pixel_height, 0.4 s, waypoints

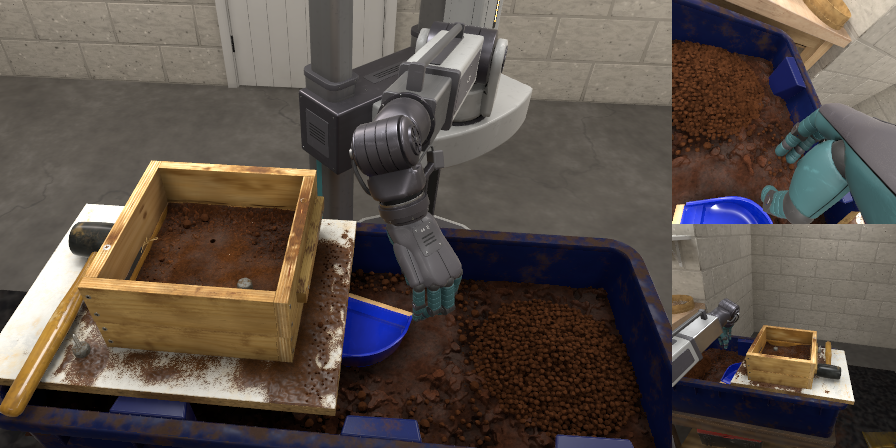R 123 613 517, -7 99 11, 60 13 -79, 36, tips 15 20 122, 21 71 123, 4 72 123, -12 71 120, -28 74 107. Camera 781, -1 68 73, 100 1 0

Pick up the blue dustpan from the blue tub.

R392321103504502503480t501520495i499490498m500494498r500500500
